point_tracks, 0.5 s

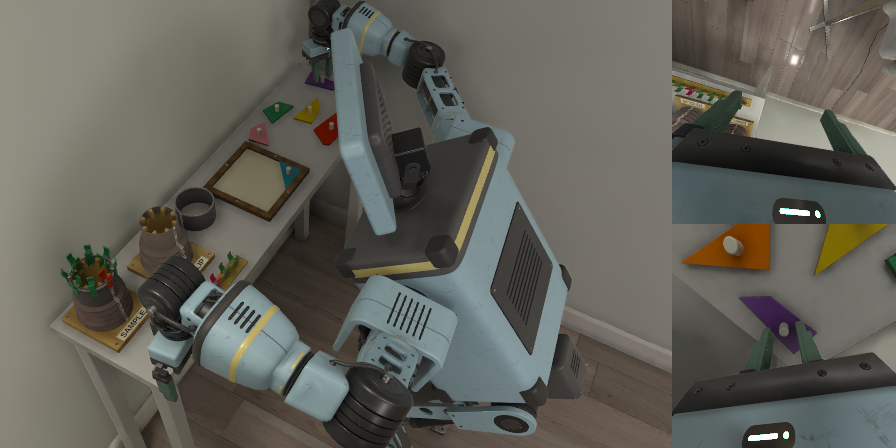R -40 -433 1963, -5 64 77, -84 39 -38, 32. L -234 221 1082, -5 64 77, -37 70 -61, 110. Base. Camera 1267, 5 -64 -77
0: (322.6, 38.9, 1.871)
1: (328.8, 71.2, 1.973)
2: (313.5, 76.7, 1.953)
10: (179.5, 321.9, 0.990)
11: (167.9, 396.1, 1.043)
12: (208.7, 328.7, 1.121)
base: (0.000, 0.000, 0.000)

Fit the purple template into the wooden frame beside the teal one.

0: (322.4, 41.2, 1.876)
1: (323.9, 74.9, 1.972)
2: (318.0, 77.1, 1.965)
10: (179.4, 322.0, 0.990)
11: (167.9, 396.1, 1.043)
12: (208.7, 328.7, 1.121)
